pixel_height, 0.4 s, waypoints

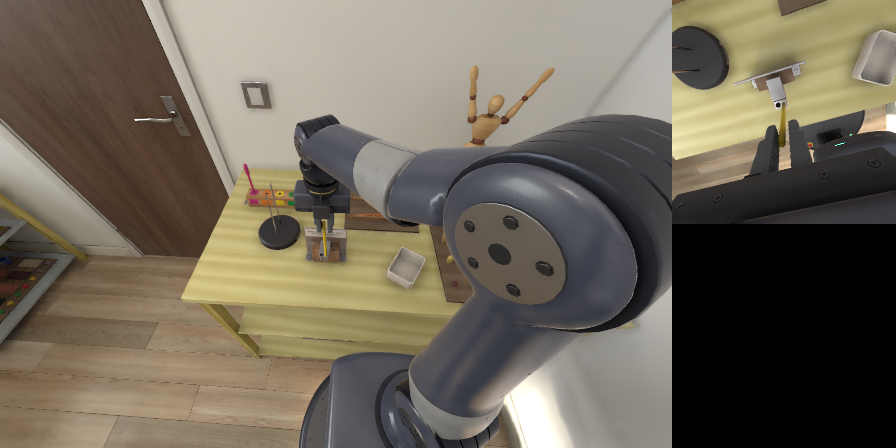R -26 451 372, 0 100 1, 100 0 -6, 14. Base. Head 4 50. Camera 662, 0 76 64, 100 0 0

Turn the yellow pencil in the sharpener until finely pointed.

R324226211500388500500 B500500500 E500499
